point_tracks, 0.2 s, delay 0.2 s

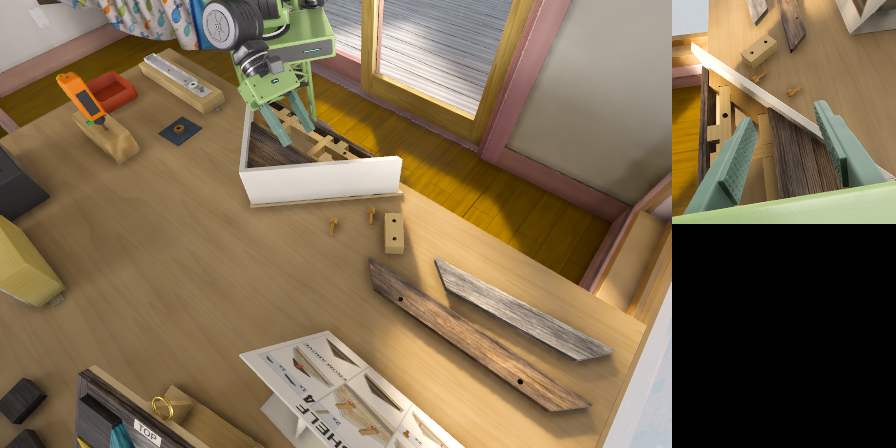R -77 -183 761, 50 83 23, -64 54 -55, 59. Base. Camera 703, -5 -56 -83
0: (266.7, 82.2, 0.734)
1: (310.8, 127.8, 0.783)
2: (284.4, 143.1, 0.740)
base: (0.000, 0.000, 0.000)

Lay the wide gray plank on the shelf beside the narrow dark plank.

0: (302.0, 109.1, 0.711)
1: (349.1, 150.9, 0.763)
2: (320.6, 172.7, 0.714)
